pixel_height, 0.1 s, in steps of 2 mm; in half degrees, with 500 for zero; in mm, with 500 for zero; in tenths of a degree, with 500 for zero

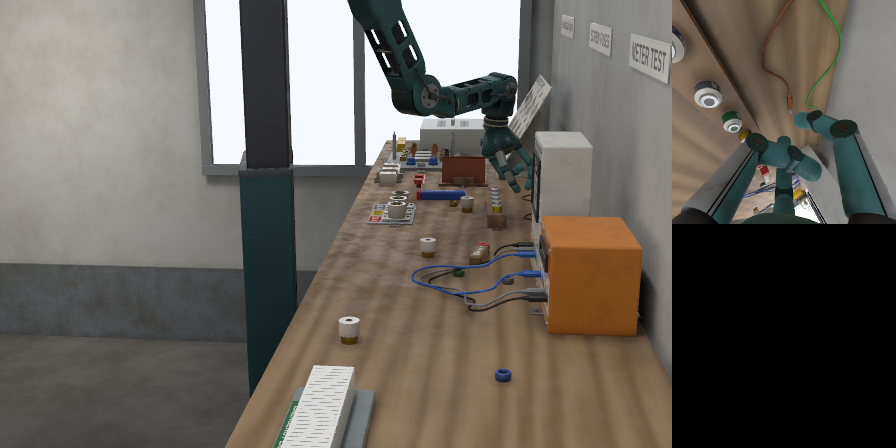R 426 462 2076, 33 84 -43, 51 -55 -67, 32, tips 0 29 106, 19 11 152, -19 11 153. Base. Camera 1398, 0 25 97, 100 2 0

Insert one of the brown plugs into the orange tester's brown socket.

R523190465502518501500t500500500i500500500m500500499 B500500500
